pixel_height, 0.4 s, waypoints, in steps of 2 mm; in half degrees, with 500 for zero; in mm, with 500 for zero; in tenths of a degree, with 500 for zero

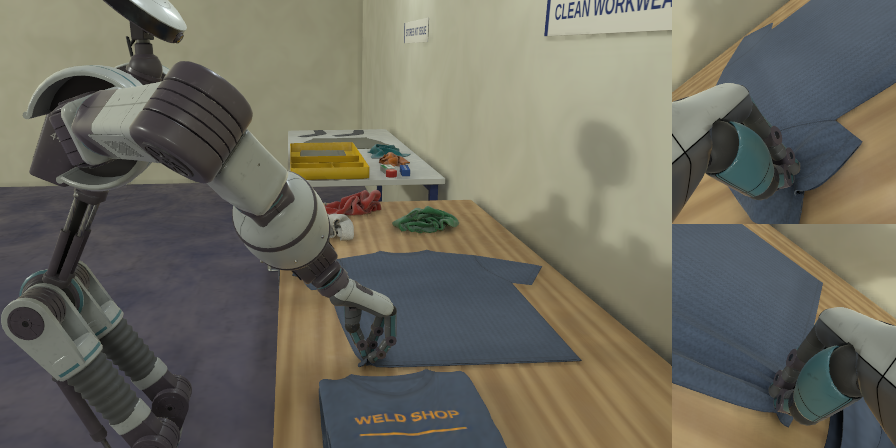R 68 591 1065, 3 100 1, 100 -3 6, 0, tips 19 49 153, 31 57 153, 6 60 154. L -68 583 1525, 3 100 1, -100 3 -7, 0, tips 19 -49 153, 32 -55 152, 6 -63 154. Base. Camera 1417, 0 29 96, 100 0 0

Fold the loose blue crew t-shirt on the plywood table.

R370344419t504525490i498486494m501493496 L314256431500500500500t506475489i497511495m501509495 B500500500
